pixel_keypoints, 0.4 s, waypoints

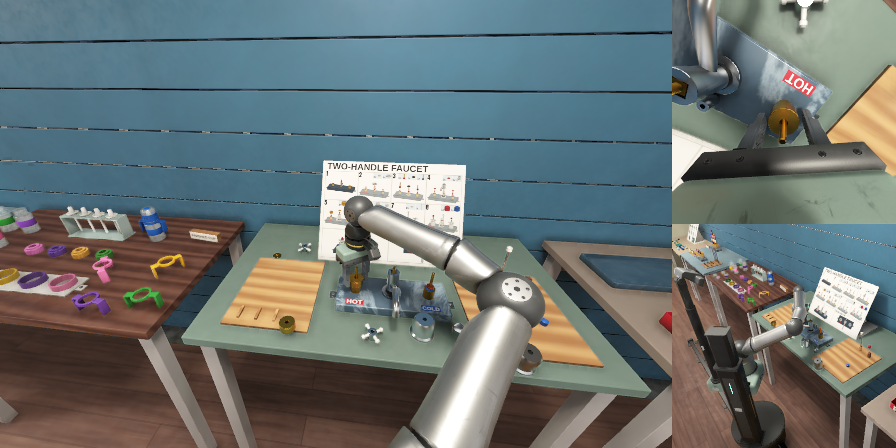R 58 161 780, 0 87 49, -88 24 -42, 51. Base. Camera 595, 0 -87 -49

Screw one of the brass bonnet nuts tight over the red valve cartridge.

R520529500523577490514583511 B500500500
